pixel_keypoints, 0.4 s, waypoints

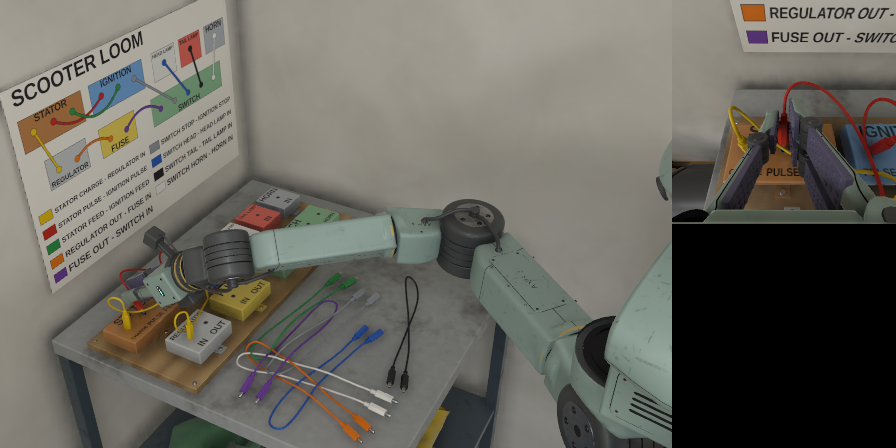R -329 112 1302, -71 26 65, 48 -49 72, 10. Base. Camera 892, -1 -83 -56

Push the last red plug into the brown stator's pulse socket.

R346583501300612504308602498 B500500500
